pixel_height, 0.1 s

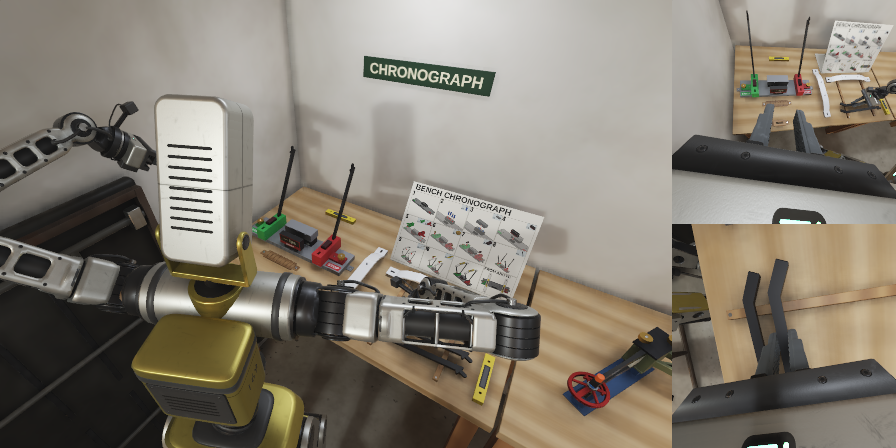R 172 852 613, -33 93 18, 48 0 87, 13. L -407 394 760, 57 64 51, 66 2 -75, 28. Base. Camera 886, -1 61 79, 100 1 0

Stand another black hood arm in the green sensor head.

R390312071498513507487 L173164493 B500500500
